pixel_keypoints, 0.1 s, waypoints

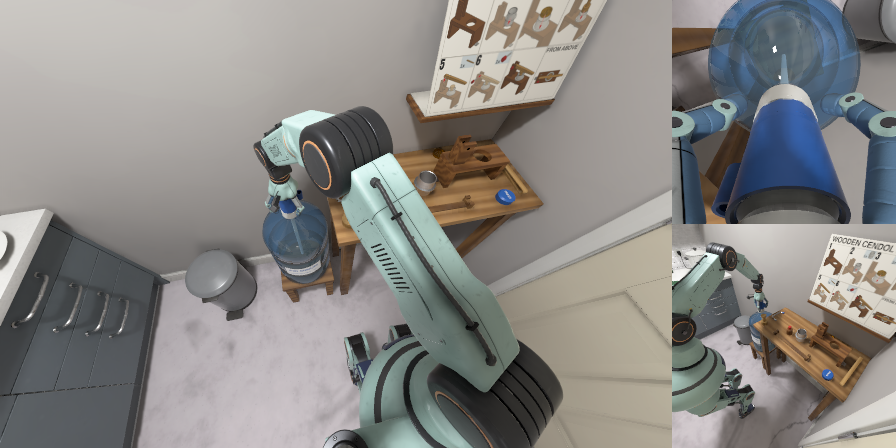R -166 -63 834, 0 51 86, -78 -54 31, 74, tips 0 -45 146, 39 22 146, -39 23 146. Base. Camera 685, 0 -51 -86

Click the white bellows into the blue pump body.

R446440507463484502442462508t500500500i500500500m500500500 B500500500
